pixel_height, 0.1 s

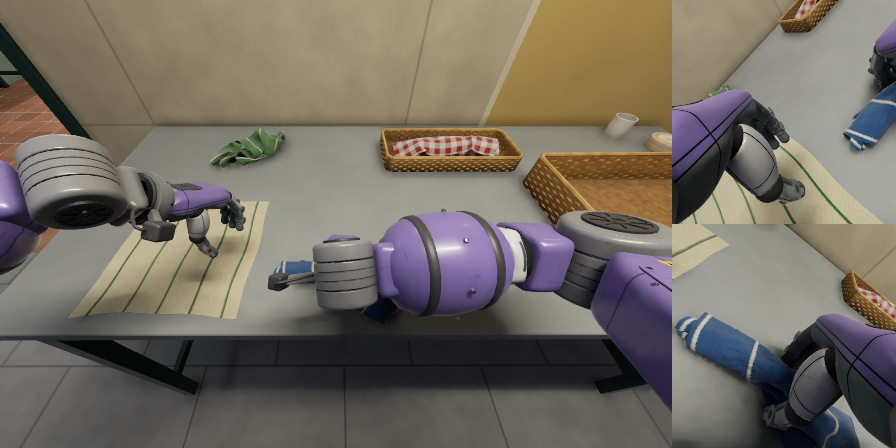R 3 443 253, 0 100 0, 8 0 100, 50, tips 15 14 124, 21 79 125, 4 79 125, -12 79 122. L -196 355 282, 0 100 0, -39 0 -92, 49, tips 15 -15 125, 21 -79 125, 4 -79 125, -13 -80 122. Base. Head 0 49. Camera 459, 0 75 66, 100 0 0

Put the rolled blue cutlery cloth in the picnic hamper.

R337275020500500500501t499499500i500500500m500500500r500500500 L224236104500500500501t500500500i500500500m500500500r500500500 B500500500
